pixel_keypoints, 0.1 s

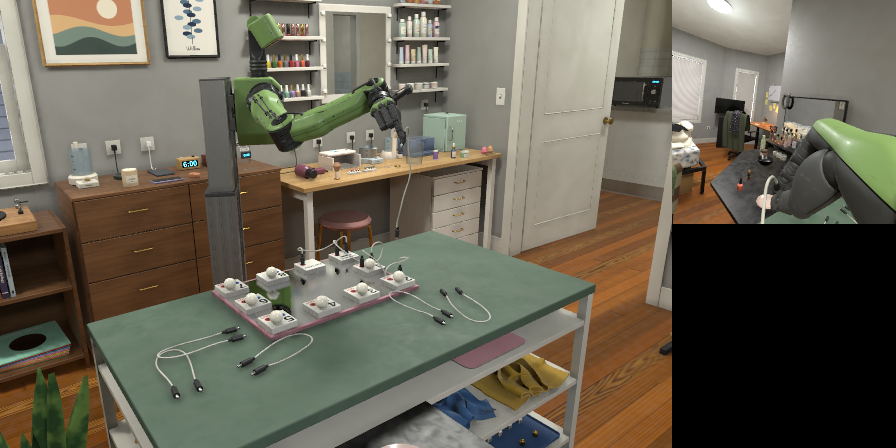R 160 -217 1310, 35 87 -34, -35 -21 -91, 1, tips 14 34 125, 16 56 127, 6 45 65, -10 42 59. Base. Camera 1415, -2 -96 -29

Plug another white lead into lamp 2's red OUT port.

R539307489550371486549367491t502511497i502489496m500500500r500500500 B500500500
